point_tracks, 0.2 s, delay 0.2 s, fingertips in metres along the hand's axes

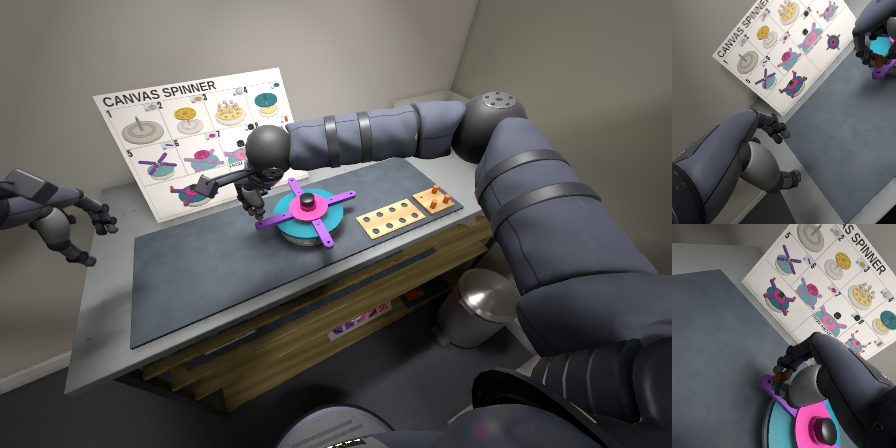R -178 -29 565, 0 67 74, -67 -55 50, 6, tips 15 35 124, 24 56 125, 6 56 125, -10 43 56, -22 42 51. L -387 30 407, 0 68 74, 20 72 -66, 49, tips 15 -15 125, 24 -79 125, 7 -79 126, -10 -41 66, -21 -39 59. Base. Camera 1355, 0 -68 -74
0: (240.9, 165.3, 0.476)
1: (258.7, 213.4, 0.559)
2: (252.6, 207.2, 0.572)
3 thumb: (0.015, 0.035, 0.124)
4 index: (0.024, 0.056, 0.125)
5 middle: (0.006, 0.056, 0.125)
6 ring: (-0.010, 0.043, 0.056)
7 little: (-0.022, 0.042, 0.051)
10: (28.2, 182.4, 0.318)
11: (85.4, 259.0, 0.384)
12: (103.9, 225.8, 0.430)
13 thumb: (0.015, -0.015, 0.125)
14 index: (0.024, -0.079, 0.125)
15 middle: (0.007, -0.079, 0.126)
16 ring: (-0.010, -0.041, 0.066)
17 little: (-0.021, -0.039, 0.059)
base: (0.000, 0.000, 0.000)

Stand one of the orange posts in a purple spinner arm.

0: (242.1, 169.9, 0.484)
1: (258.7, 215.9, 0.568)
2: (254.2, 211.2, 0.578)
3 thumb: (0.017, 0.045, 0.120)
4 index: (0.023, 0.051, 0.123)
5 middle: (0.006, 0.050, 0.122)
7 little: (-0.022, 0.042, 0.052)
10: (27.9, 182.7, 0.318)
11: (85.1, 259.2, 0.384)
12: (103.7, 225.9, 0.430)
14 index: (0.024, -0.078, 0.125)
17 little: (-0.021, -0.040, 0.059)
